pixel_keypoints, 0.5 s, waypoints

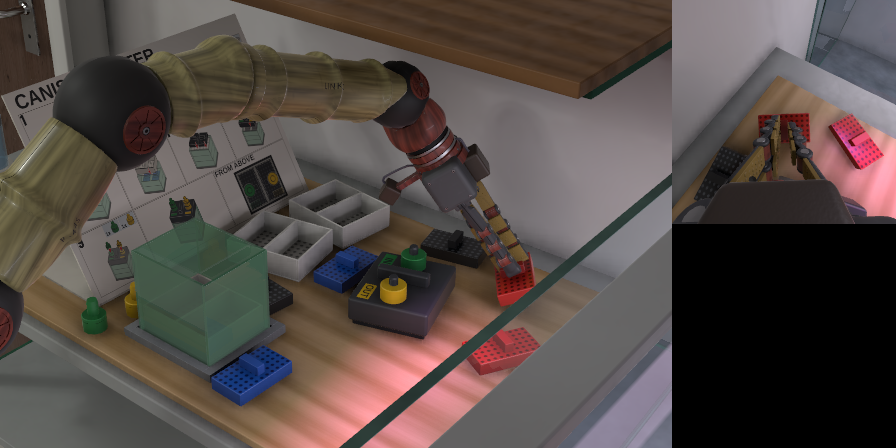R 227 46 1429, 56 74 38, -7 50 -86, 11. Base. Camera 1681, 0 -87 -50

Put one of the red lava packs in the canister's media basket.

R499396430555497430551512437 B500500500
